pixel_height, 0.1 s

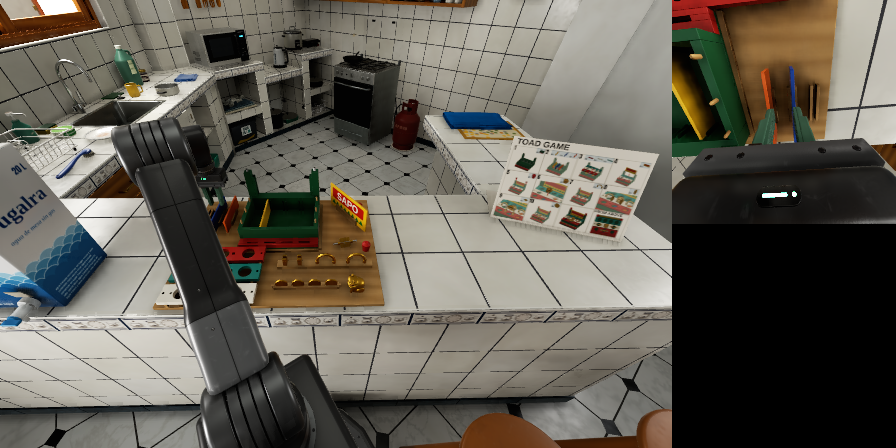R -414 564 739, 0 100 0, -100 0 -2, 26. Base. Head -32 42. Camera 675, 0 67 74, 100 0 0

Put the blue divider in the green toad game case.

R213204092500500501500 B500500500
